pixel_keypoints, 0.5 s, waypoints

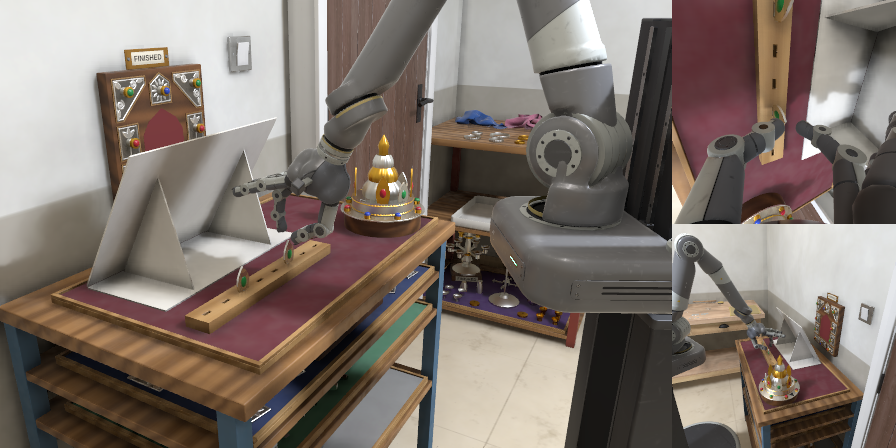R -79 13 1114, -41 76 51, -77 -58 25, 14, tips 0 -11 175, 30 126 155, 0 26 178, -30 127 155. Base. Camera 486, 0 -94 -34

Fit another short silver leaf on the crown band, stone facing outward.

R482457510464537510451522510t500500500i500499500m500500501r500500500 B500500500
